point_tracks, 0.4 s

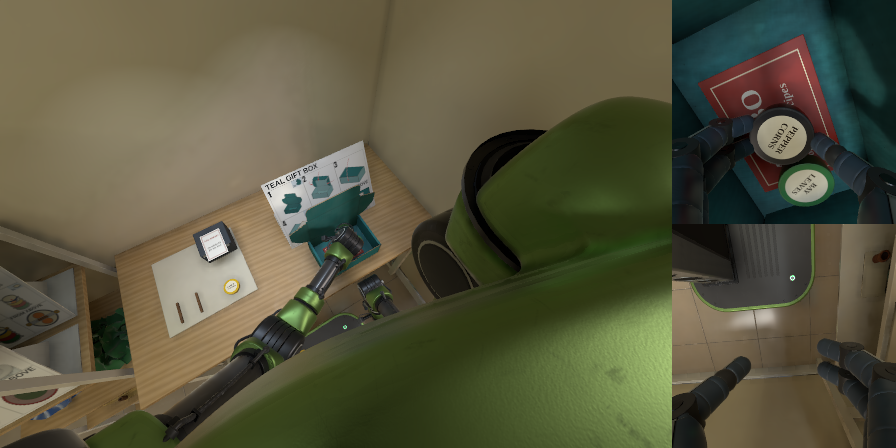R 156 375 984, 0 46 89, -52 -76 40, 60, tips 0 -39 145, 12 38 146, -12 38 146. L 32 96 964, 0 46 89, -5 -89 46, 49, tips 0 32 145, 12 -34 146, -12 -33 146. Base. Camera 1750, 0 -46 -89
0: (377.4, 309.9, 0.878)
1: (378.6, 322.9, 0.969)
2: (367.4, 305.2, 1.000)
3: (0.000, -0.039, 0.145)
4: (0.012, 0.038, 0.146)
5: (-0.012, 0.038, 0.146)
10: (344.0, 234.4, 0.857)
11: (342.3, 238.9, 0.980)
12: (343.5, 254.8, 0.948)
13: (0.000, 0.032, 0.145)
14: (0.012, -0.034, 0.146)
15: (-0.012, -0.033, 0.146)
base: (0.000, 0.000, 0.000)

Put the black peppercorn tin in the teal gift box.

0: (377.4, 309.9, 0.878)
1: (378.6, 322.8, 0.969)
2: (367.4, 305.2, 1.000)
10: (343.9, 233.8, 0.851)
11: (342.2, 237.8, 0.975)
12: (343.4, 254.9, 0.941)
13: (0.000, 0.035, 0.145)
14: (0.012, -0.038, 0.146)
15: (-0.012, -0.037, 0.146)
